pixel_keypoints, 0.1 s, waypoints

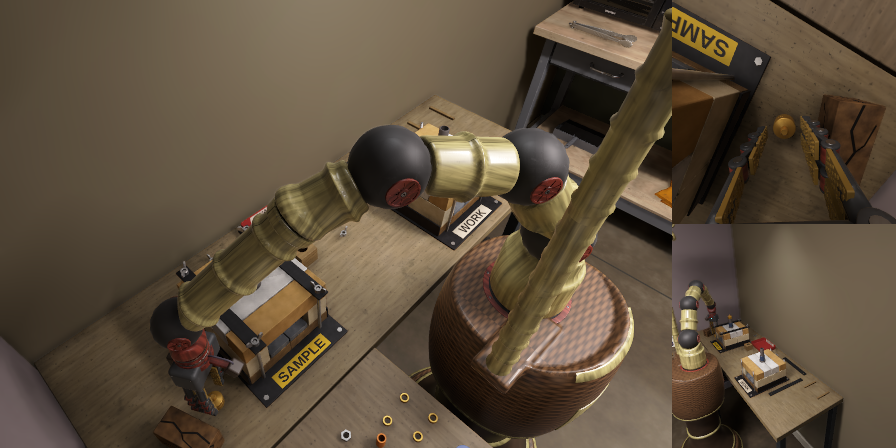R -253 343 939, -1 67 74, -24 72 -65, 48. Base. Camera 981, 0 -67 -74

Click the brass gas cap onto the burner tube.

R366720523384734520372781521 B500500500
